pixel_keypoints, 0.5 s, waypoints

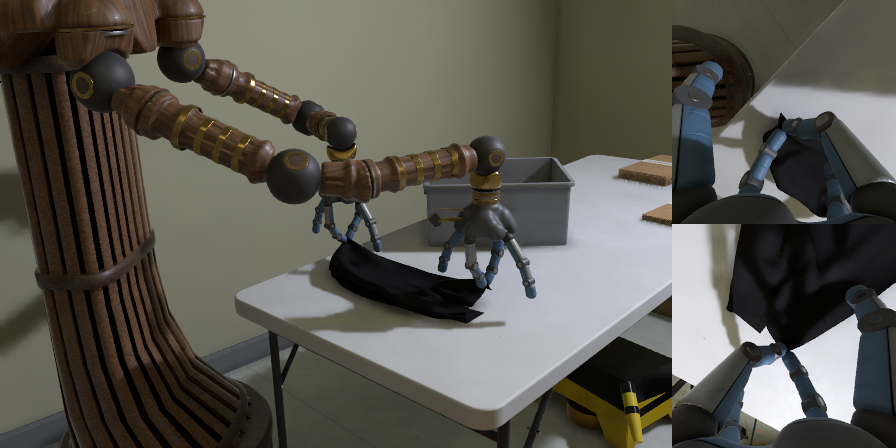R 331 122 1547, 5 95 31, 72 -26 65, 0, tips 0 -9 179, 116 0 176, 0 10 179, -116 0 176. L 25 35 1853, 5 95 32, 72 -25 65, 1, tips 0 11 174, 115 0 177, 0 -9 173, -116 0 177. Camera 1424, -5 -95 -32

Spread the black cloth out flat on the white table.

R647495497644573497649569497t500517490i500500500m500476485r500500500 L506446498510510496507512499t500493496i501500500m500511493r500500500
